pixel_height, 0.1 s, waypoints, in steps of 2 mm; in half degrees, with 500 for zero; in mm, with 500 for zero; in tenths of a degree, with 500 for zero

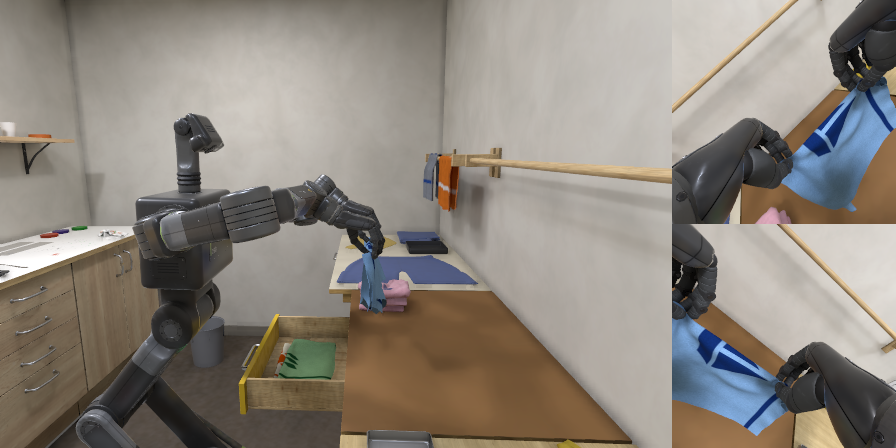R 89 269 1048, 30 95 0, 95 -30 2, 0, tips 17 44 121, 21 58 125, 4 58 125, -13 53 122, -28 55 110. L 98 268 1227, 29 95 -11, -90 31 32, 0, tips 17 -44 122, 21 -59 125, 4 -57 125, -12 -53 122, -27 -55 109. Base. Camera 1390, 0 18 98, 100 1 0

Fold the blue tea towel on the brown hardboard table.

R367251562500500500500t500510496i499490497m500496498r500500500l500501500 L366237562500500500500t501488495i499511496m500505498r500500500l500499500 B499501500
